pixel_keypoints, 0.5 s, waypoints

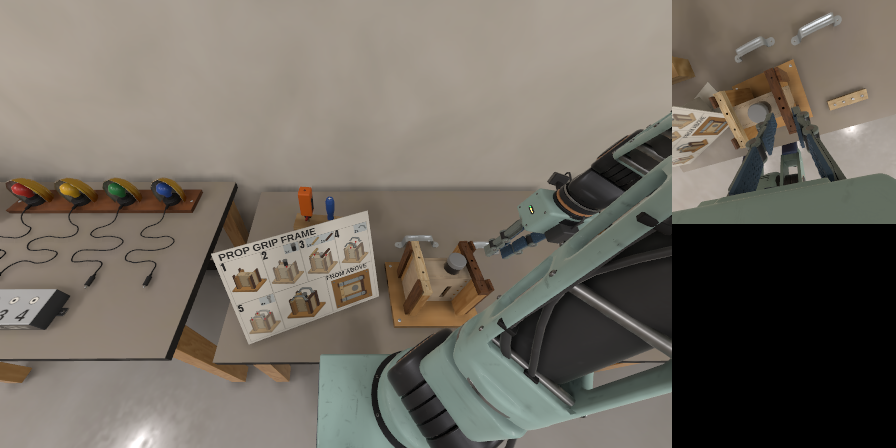R 392 61 572, -10 53 84, 99 15 2, 30. Base. Head 0 50. Camera 1501, 0 -64 -77

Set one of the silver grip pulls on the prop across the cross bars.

R709468559657504561686521533 B500500500
